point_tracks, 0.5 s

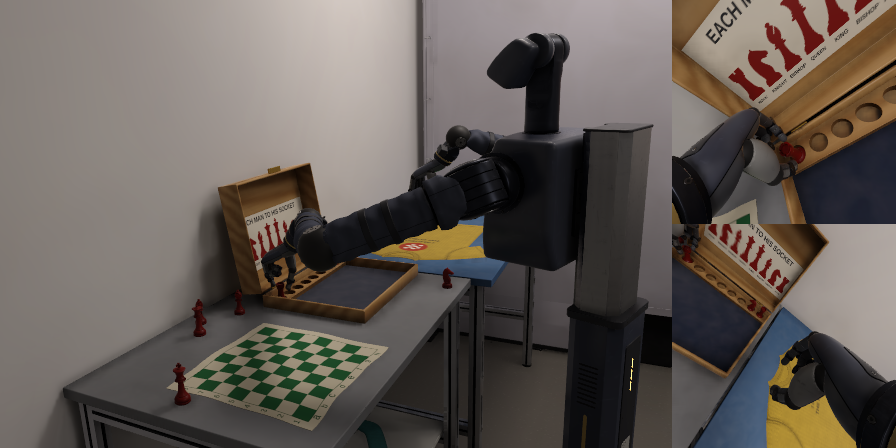R 273 -72 1809, 4 97 24, -90 -6 43, 22, tips 15 21 124, 15 73 125, 6 43 74, -10 40 66, -21 39 59. L -154 167 1613, 1 96 27, 89 11 -44, 20, tips 15 -22 124, 15 -71 125, 7 -44 68, -10 -41 59, -22 -41 53. Base. Camera 608, -4 -97 -24
0: (422.2, 161.6, 1.781)
1: (429.0, 200.3, 1.800)
2: (416.1, 199.7, 1.818)
3: (0.015, 0.021, 0.124)
4: (0.015, 0.073, 0.125)
5: (0.006, 0.043, 0.074)
6: (-0.010, 0.040, 0.066)
7: (-0.021, 0.039, 0.059)
10: (277.9, 242.0, 1.581)
11: (285.6, 284.4, 1.604)
12: (273.4, 282.1, 1.622)
13: (0.015, -0.022, 0.124)
14: (0.015, -0.071, 0.125)
15: (0.007, -0.044, 0.068)
16: (-0.010, -0.041, 0.059)
17: (-0.022, -0.041, 0.053)
base: (0.000, 0.000, 0.000)

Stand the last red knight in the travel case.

0: (422.2, 161.6, 1.780)
1: (429.0, 200.3, 1.800)
2: (416.1, 199.7, 1.818)
4: (0.015, 0.071, 0.125)
5: (0.006, 0.044, 0.074)
10: (277.6, 231.3, 1.573)
11: (285.4, 274.1, 1.596)
12: (273.0, 271.9, 1.614)
13: (0.015, -0.022, 0.125)
14: (0.014, -0.072, 0.125)
15: (0.006, -0.044, 0.074)
16: (-0.010, -0.040, 0.066)
17: (-0.021, -0.039, 0.059)
